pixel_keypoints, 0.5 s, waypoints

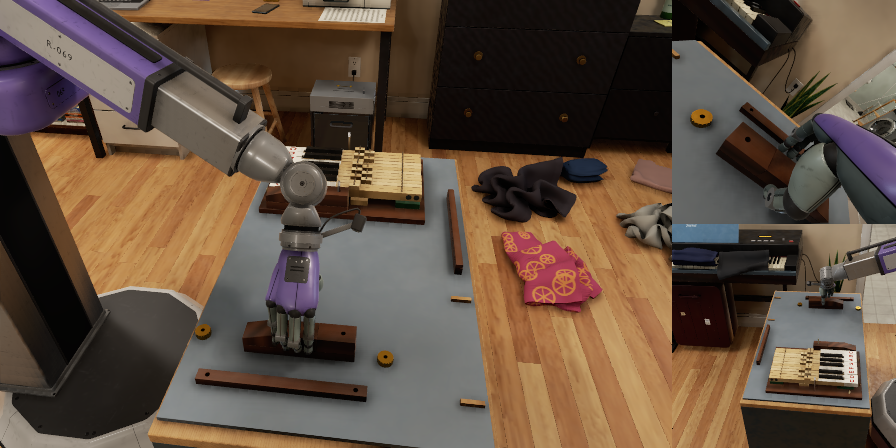R -46 169 776, 0 79 61, -11 61 -79, 46, tips 15 17 122, 21 79 123, 4 78 122, -12 79 119, -27 81 107. Base. Camera 663, 0 -79 -61

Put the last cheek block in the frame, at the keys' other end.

R469575500473644485468670516t500509500i500488500m500491500r500488501l500488501
